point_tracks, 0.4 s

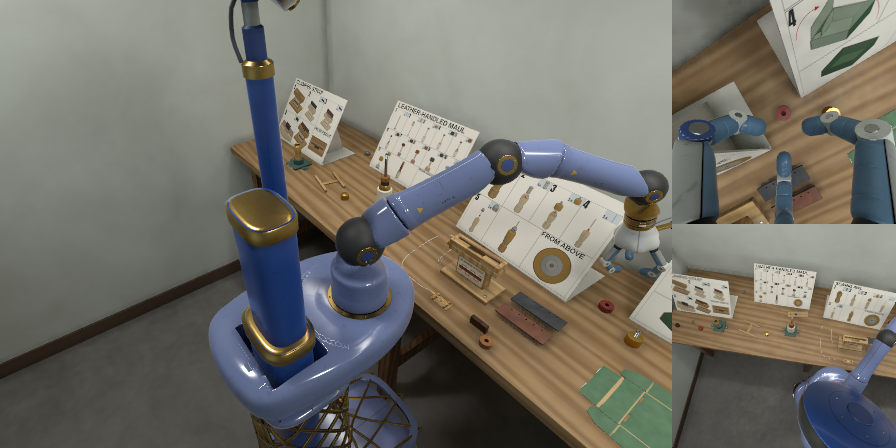R 738 110 1002, 29 75 59, -41 66 -63, 43, tips 0 -30 132, 26 15 133, -26 15 133. Base. Camera 1659, -3 -80 -60
0: (636.0, 231.4, 0.931)
1: (627.9, 257.6, 1.022)
2: (629.3, 276.0, 0.982)
3: (0.000, -0.030, 0.132)
4: (0.026, 0.015, 0.133)
5: (-0.026, 0.015, 0.133)
base: (0.000, 0.000, 0.000)

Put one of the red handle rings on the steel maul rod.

0: (618.8, 261.2, 0.988)
1: (612.8, 283.7, 1.078)
2: (613.3, 301.9, 1.039)
3: (0.000, -0.029, 0.132)
4: (0.026, 0.014, 0.133)
